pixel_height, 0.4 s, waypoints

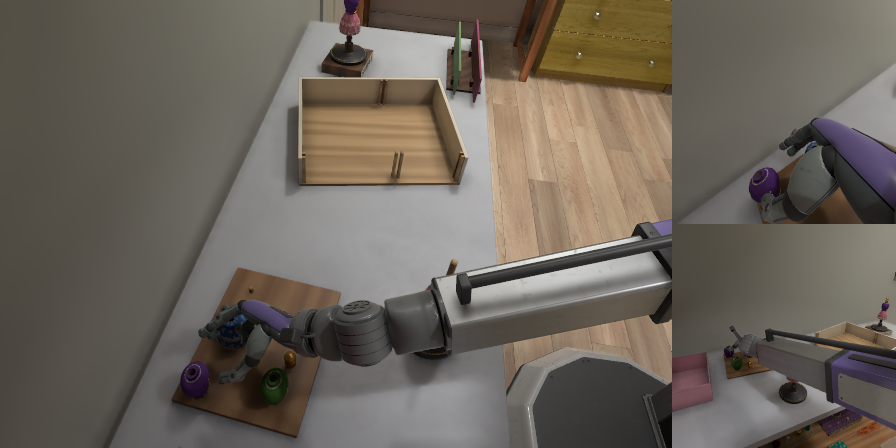R -151 646 317, -73 57 -38, -46 0 89, 63, tips 15 9 122, 24 86 123, 6 87 123, -9 31 79, -19 32 71. Camera 730, 3 75 67, 100 -4 0

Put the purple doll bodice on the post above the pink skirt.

R198369057500500500491t500505500i500494500m500495500r500500500l500501500
